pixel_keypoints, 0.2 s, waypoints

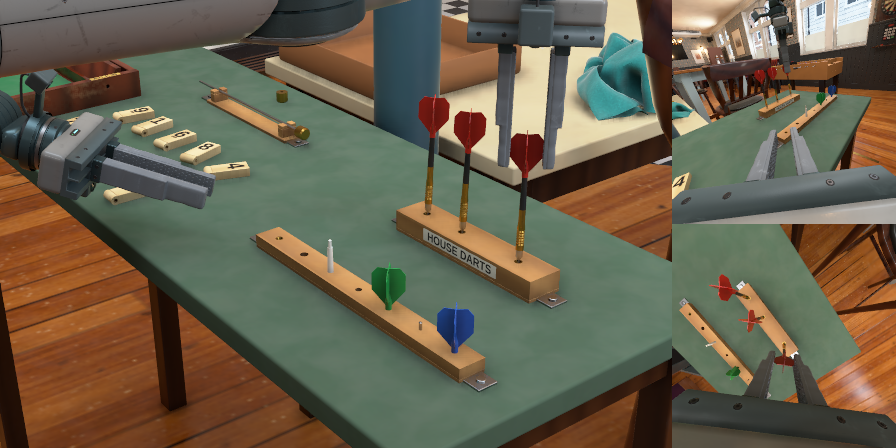R 194 -72 1125, 0 92 40, 99 6 -15, 33. L -154 -39 1249, 96 29 -4, -16 43 -89, 24. Base. Camera 1432, -2 -90 -44

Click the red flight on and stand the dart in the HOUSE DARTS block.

R695224494666395496709398497 L264402500 B500500500
